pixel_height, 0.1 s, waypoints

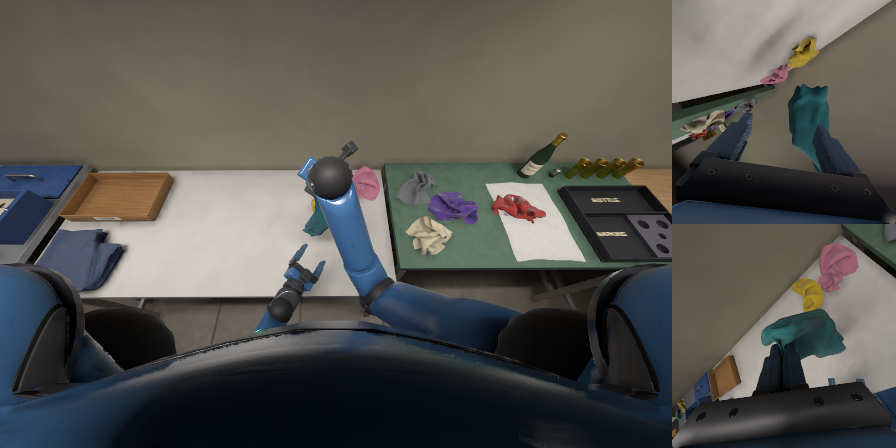R -56 467 416, -21 73 65, 81 50 -30, 7. L -85 772 309, 38 23 89, -66 -61 44, 85. Base. Head 0 60. Camera 950, 0 87 50, 100 0 0

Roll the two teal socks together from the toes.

R314176483500500500500 L312255178500500500500 B500500500
